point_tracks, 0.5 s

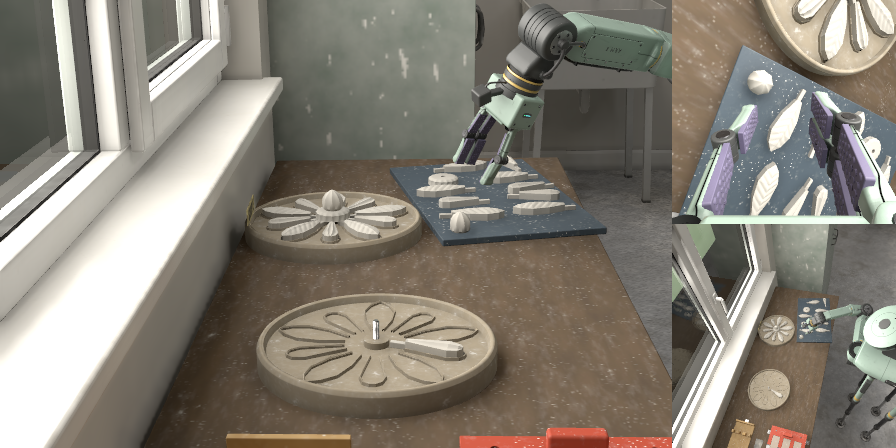R 235 -98 1745, -37 80 47, -49 -59 64, 50. Base. Camera 582, -3 -95 -31
0: (510.1, 100.9, 1.689)
1: (489.9, 175.3, 1.723)
2: (465.7, 151.7, 1.768)
base: (0.000, 0.000, 0.000)

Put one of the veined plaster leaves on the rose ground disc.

0: (558.9, 115.0, 1.792)
1: (532.0, 184.0, 1.796)
2: (524.2, 172.0, 1.861)
